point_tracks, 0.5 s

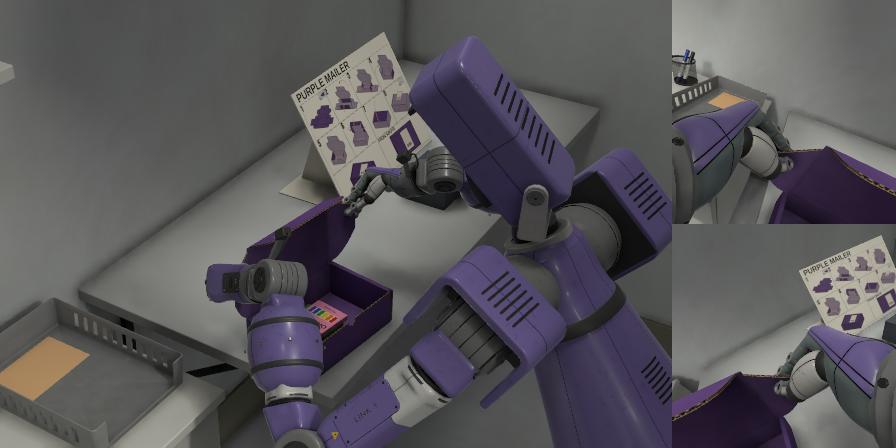R 23 -31 2048, -73 67 16, -27 -49 83, 0, tips 14 37 124, 22 49 125, 4 53 124, -13 55 121. L -175 99 1848, 9 13 99, 100 2 -9, 0, tips 14 -37 124, 21 -50 124, 4 -52 125, -13 -56 121. Base. Camera 1273, 0 -84 -54
0: (392.0, 165.8, 2.028)
1: (348.3, 209.6, 2.040)
2: (345.5, 204.7, 2.056)
3: (0.014, 0.037, 0.124)
4: (0.022, 0.049, 0.125)
5: (0.004, 0.053, 0.124)
6: (-0.013, 0.055, 0.121)
10: (223.0, 273.7, 1.729)
11: (241.6, 279.3, 1.847)
12: (230.4, 279.0, 1.849)
13: (0.014, -0.037, 0.124)
14: (0.021, -0.050, 0.124)
15: (0.004, -0.052, 0.125)
16: (-0.013, -0.056, 0.121)
base: (0.000, 0.000, 0.000)

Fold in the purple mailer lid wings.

0: (402.0, 187.8, 1.985)
1: (348.1, 217.2, 2.016)
2: (348.7, 211.9, 2.033)
3: (0.018, 0.058, 0.116)
4: (0.021, 0.042, 0.122)
5: (0.005, 0.050, 0.123)
6: (-0.013, 0.052, 0.121)
10: (260.5, 281.8, 1.732)
11: (257.2, 277.1, 1.851)
12: (246.1, 279.0, 1.847)
13: (0.018, -0.055, 0.118)
14: (0.020, -0.043, 0.121)
15: (0.005, -0.045, 0.122)
16: (-0.012, -0.052, 0.119)
